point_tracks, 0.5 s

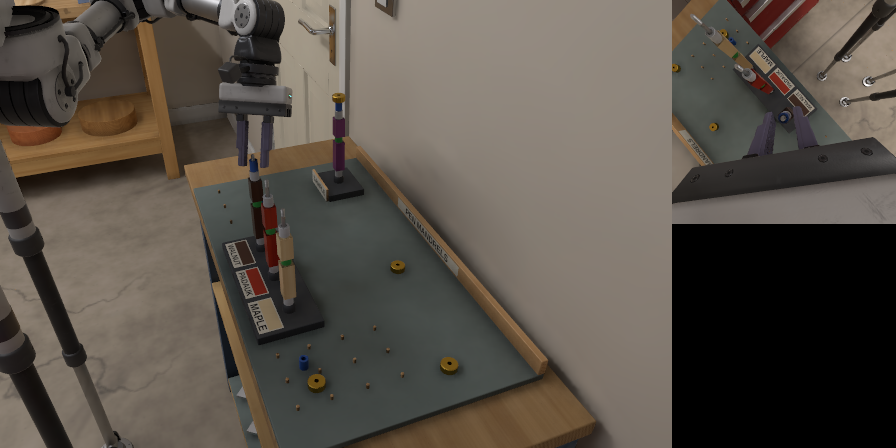R -137 -107 957, -6 98 17, -99 -9 12, 26. Base. Camera 685, 0 -81 -58
0: (255.6, 84.7, 0.936)
1: (266.2, 159.6, 0.954)
2: (239.3, 157.6, 0.959)
base: (0.000, 0.000, 0.000)

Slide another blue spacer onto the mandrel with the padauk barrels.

0: (258.2, 79.0, 0.959)
1: (269.9, 152.3, 0.982)
2: (241.4, 150.0, 0.988)
